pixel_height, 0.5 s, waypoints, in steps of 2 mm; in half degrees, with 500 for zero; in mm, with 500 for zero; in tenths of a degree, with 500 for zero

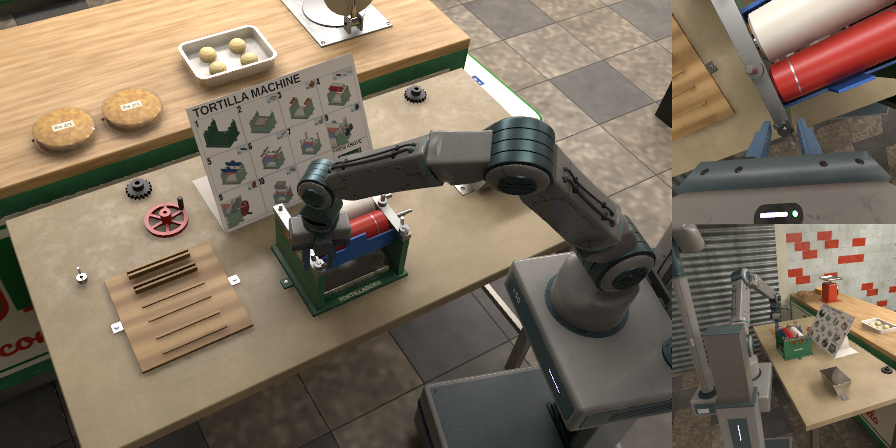R 9 1124 850, -1 100 0, 98 1 18, 36. Base. Camera 2103, 3 76 65, 100 -4 0

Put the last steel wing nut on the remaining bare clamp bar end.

R318240522 B500500500
